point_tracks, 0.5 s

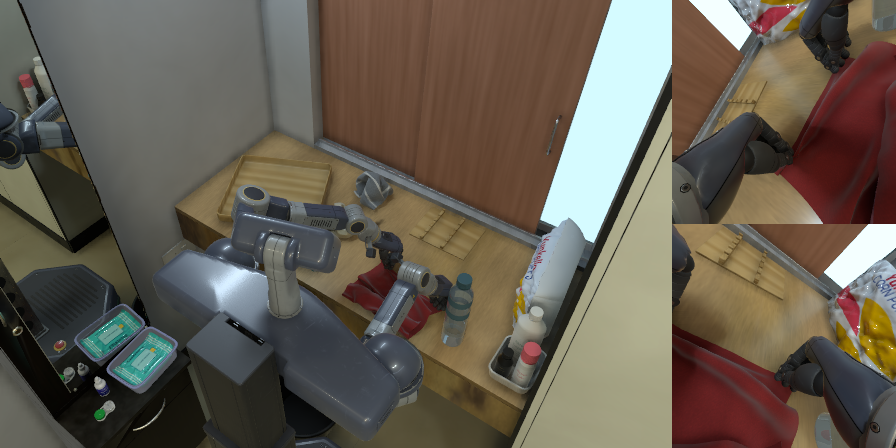R 284 228 1759, -2 71 71, 82 -40 42, 0, tips 13 55 122, 20 50 125, 4 48 125, -12 47 122, -27 49 109. L 163 128 1857, -1 70 71, -98 12 -14, 0, tips 14 -42 125, 20 -51 126, 3 -45 125, -12 -47 121, -28 -49 109. Base. Camera 2235, -1 -70 -72
0: (437.2, 274.0, 1.675)
1: (429.0, 302.0, 1.755)
2: (434.1, 299.0, 1.764)
3: (0.013, 0.055, 0.122)
4: (0.020, 0.050, 0.125)
5: (0.004, 0.048, 0.125)
6: (-0.012, 0.047, 0.122)
7: (-0.027, 0.049, 0.109)
10: (390.7, 238.0, 1.772)
11: (384.4, 264.8, 1.856)
12: (390.7, 264.0, 1.859)
13: (0.014, -0.042, 0.125)
14: (0.020, -0.051, 0.126)
15: (0.003, -0.045, 0.125)
16: (-0.012, -0.047, 0.121)
17: (-0.028, -0.049, 0.109)
base: (0.000, 0.000, 0.000)

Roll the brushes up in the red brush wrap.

0: (438.9, 273.4, 1.679)
1: (430.8, 301.7, 1.758)
2: (435.8, 298.7, 1.766)
3: (0.015, 0.044, 0.123)
4: (0.021, 0.054, 0.126)
5: (0.004, 0.053, 0.125)
6: (-0.012, 0.053, 0.122)
7: (-0.028, 0.057, 0.109)
10: (391.2, 236.2, 1.769)
11: (384.8, 263.1, 1.853)
12: (391.1, 262.2, 1.856)
13: (0.019, -0.075, 0.110)
14: (0.019, -0.032, 0.117)
15: (0.005, -0.039, 0.121)
17: (-0.027, -0.049, 0.109)
